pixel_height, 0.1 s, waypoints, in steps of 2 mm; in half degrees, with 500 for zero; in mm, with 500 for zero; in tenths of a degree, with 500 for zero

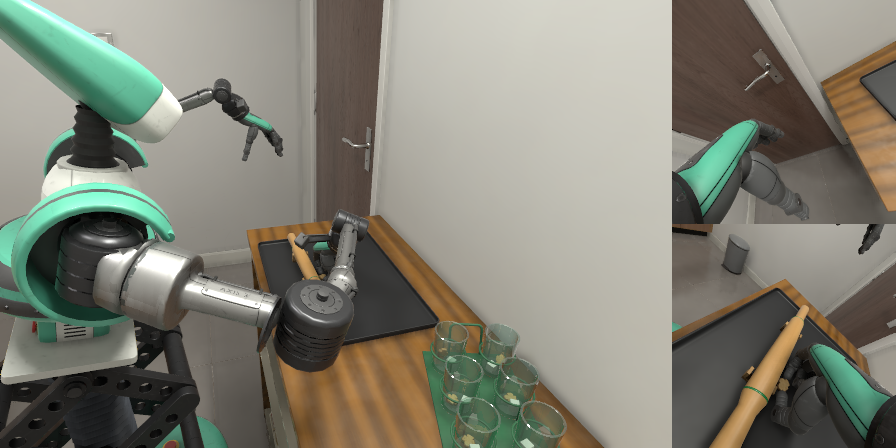R -17 567 849, 1 100 0, -40 0 92, 9, tips 17 29 106, 18 62 107, 7 44 74, -10 40 66, -22 39 60. L -220 364 1233, 0 100 0, -85 0 -53, 96, tips 15 12 123, 21 -104 125, 4 -107 126, -13 -107 122, -28 -103 103. Base. Camera 1387, 1 44 90, 100 -2 0

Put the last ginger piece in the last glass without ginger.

R323280409499501500498t500502499i500498499m500500498r500500497l501501498 L262154511500500500500t500499500i500498500m500500500r500501500l500498499 B500500500
